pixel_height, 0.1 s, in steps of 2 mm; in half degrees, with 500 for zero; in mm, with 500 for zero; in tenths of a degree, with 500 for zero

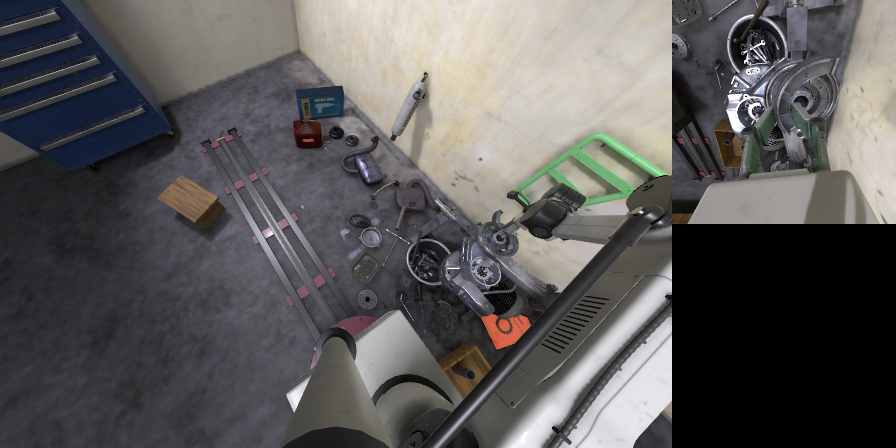R 680 839 335, -1 100 0, 73 1 68, 24. Base. Camera 1370, 0 92 40, 100 0 0

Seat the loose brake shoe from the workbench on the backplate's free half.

R500231255500500500476 B500500500
